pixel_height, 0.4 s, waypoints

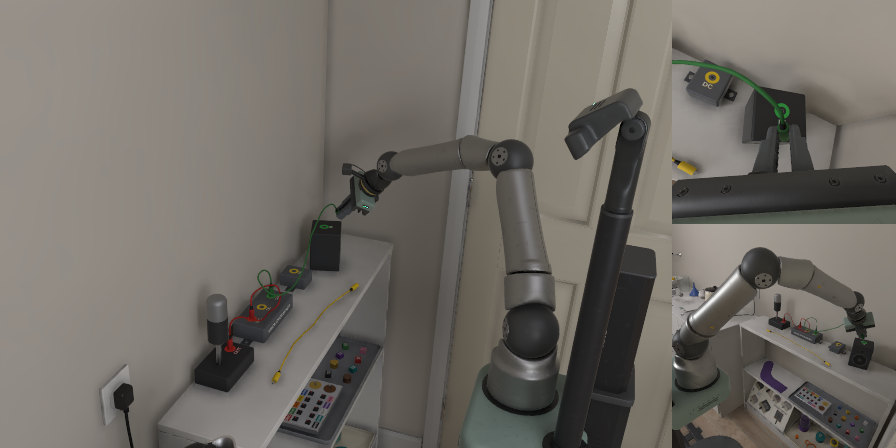R 44 890 1898, -55 76 33, -5 -42 90, 12. Camera 1069, 1 44 90, 100 -3 0

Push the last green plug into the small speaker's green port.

R332209176477513525489
